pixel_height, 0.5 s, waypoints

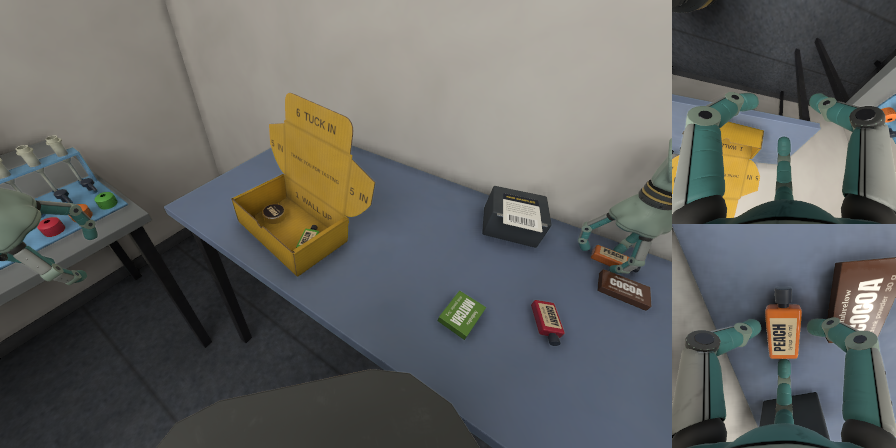R 596 503 441, 0 100 0, -94 0 -35, 61, tips 0 -38 146, 33 19 146, -33 19 147. L -427 370 319, 13 95 29, -97 18 -14, 67, tips 0 41 147, 36 -20 147, -36 -21 147. Base. Camera 522, 0 68 73, 100 0 0

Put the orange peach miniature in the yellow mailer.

R606253018500500500487t500507500i494497500m508495500 L069255151500500500499t500500500i500500500m500500500 B500500500
